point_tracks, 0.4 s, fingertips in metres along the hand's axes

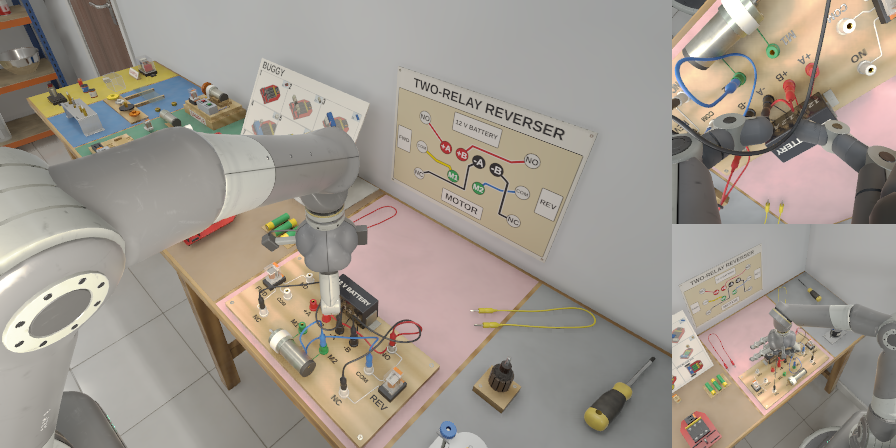R -10 123 776, 3 75 66, -5 -66 75, 19, tips 0 -22 157, 30 124 157, 0 20 160, -30 125 157. Base. Camera 1553, -3 -75 -66
0: (326.2, 243.3, 0.697)
1: (329.8, 299.8, 0.761)
2: (329.0, 282.9, 0.790)
3 thumb: (0.000, -0.022, 0.157)
4 index: (0.030, 0.124, 0.157)
5 middle: (0.000, 0.020, 0.160)
6 ring: (-0.030, 0.125, 0.157)
base: (0.000, 0.000, 0.000)

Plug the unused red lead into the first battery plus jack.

0: (325.0, 224.0, 0.716)
1: (328.5, 280.6, 0.781)
2: (327.8, 265.0, 0.810)
